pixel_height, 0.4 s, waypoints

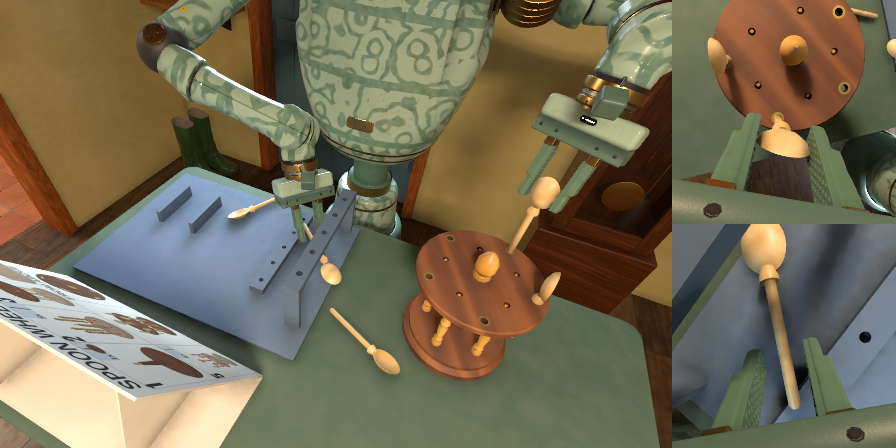R -17 548 543, 18 92 -36, -89 -1 -46, 31. L 304 308 399, -25 95 -21, -65 0 76, 36. Camera 581, 4 69 72, 100 -6 0

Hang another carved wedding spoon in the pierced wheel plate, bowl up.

R310234028500500500500 L522227207500500500490
